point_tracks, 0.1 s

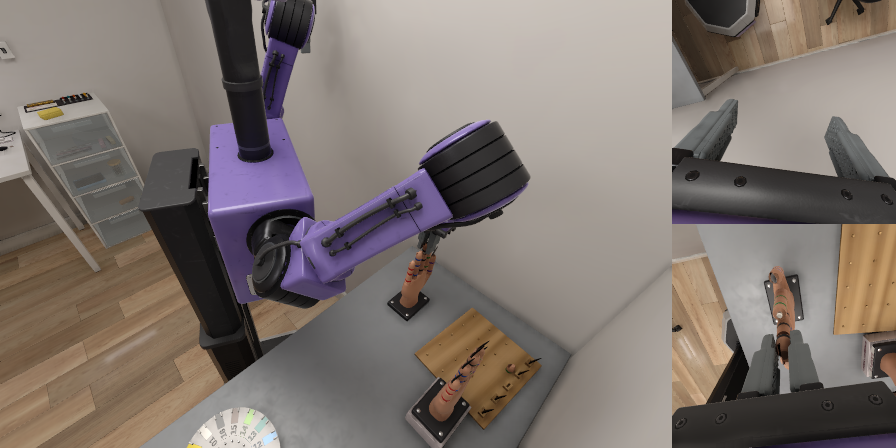R 235 56 802, -1 75 66, 66 51 -56, 16. L -105 -552 954, -1 75 66, -28 -64 72, 94. Base. Camera 816, 1 -75 -66
0: (436.4, 208.4, 0.722)
1: (420.2, 240.9, 0.812)
2: (431.5, 248.4, 0.792)
10: (298.2, -4.5, 0.875)
11: (297.3, 39.8, 0.995)
12: (304.8, 48.0, 0.913)
base: (0.000, 0.000, 0.000)

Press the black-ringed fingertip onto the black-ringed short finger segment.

0: (435.3, 211.7, 0.727)
1: (421.8, 245.2, 0.813)
2: (428.1, 249.5, 0.801)
10: (298.1, -4.5, 0.875)
11: (297.2, 39.8, 0.995)
12: (304.7, 48.0, 0.913)
